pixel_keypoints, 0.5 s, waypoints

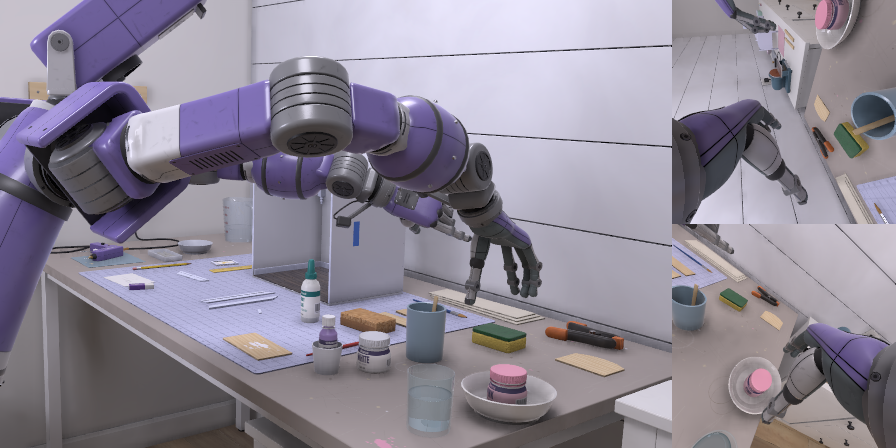R 246 104 1180, -2 99 16, 80 -8 59, 95, tips 15 -8 124, 21 101 126, 4 102 126, -12 103 122. L 202 18 1472, 56 42 71, -75 -12 66, 71, tips 15 12 123, 15 -104 124, 7 -44 74, -10 -40 66. Camera 482, 3 -99 -16

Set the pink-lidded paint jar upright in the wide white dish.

done
